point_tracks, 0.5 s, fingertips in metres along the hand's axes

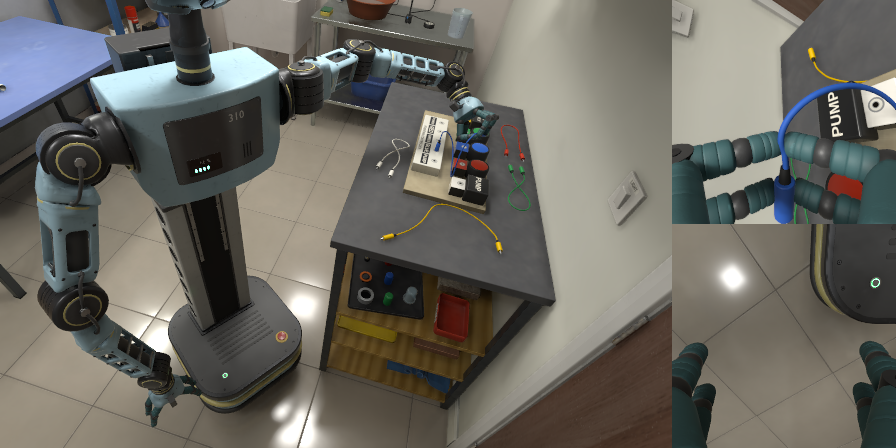R -464 510 1070, -9 69 72, 76 -41 50, 112, tips 19 -66 131, 19 66 131, -19 66 131, -19 -66 131. L 434 -248 1105, 39 91 -15, -62 39 68, 0, tips 19 5 108, 19 -7 108, -19 -11 107, -19 12 107. Base. Camera 1612, 9 -69 -72
0: (163.2, 385.0, 0.984)
1: (149.9, 416.4, 1.037)
2: (194.8, 386.4, 1.103)
3 thumb: (0.019, -0.066, 0.131)
4 index: (0.019, 0.066, 0.131)
5 middle: (-0.019, 0.066, 0.131)
6 ring: (-0.019, -0.066, 0.131)
10: (463.7, 104.4, 1.124)
11: (478.8, 141.0, 1.112)
12: (484.8, 137.4, 1.098)
13 thumb: (0.019, 0.005, 0.108)
14 index: (0.019, -0.007, 0.108)
15 middle: (-0.019, -0.011, 0.107)
16 ring: (-0.019, 0.012, 0.107)
base: (0.000, 0.000, 0.000)

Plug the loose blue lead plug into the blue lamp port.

0: (163.3, 385.0, 0.984)
1: (150.0, 416.4, 1.037)
2: (194.9, 386.4, 1.103)
10: (451.5, 104.9, 1.184)
11: (479.4, 130.3, 1.155)
12: (484.0, 125.3, 1.152)
13 thumb: (0.019, -0.006, 0.098)
14 index: (0.019, 0.012, 0.091)
15 middle: (-0.019, 0.005, 0.093)
16 ring: (-0.019, -0.004, 0.093)
